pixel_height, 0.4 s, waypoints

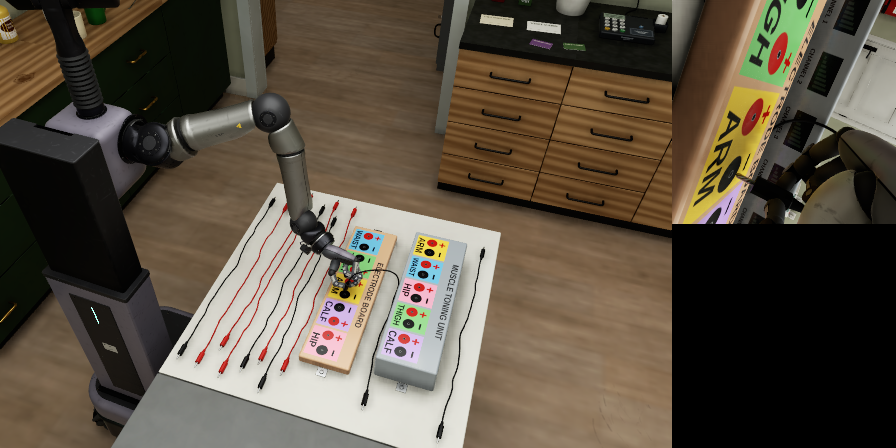R 39 1126 933, 11 54 -84, 99 1 13, 2, tips 14 27 90, 16 46 90, 5 38 52, -9 37 46. Base. Camera 1185, 0 69 72, 100 -1 0

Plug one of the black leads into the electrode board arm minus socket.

R347289054500500500498t502511494i502490494m500500500r500500500 B500500500
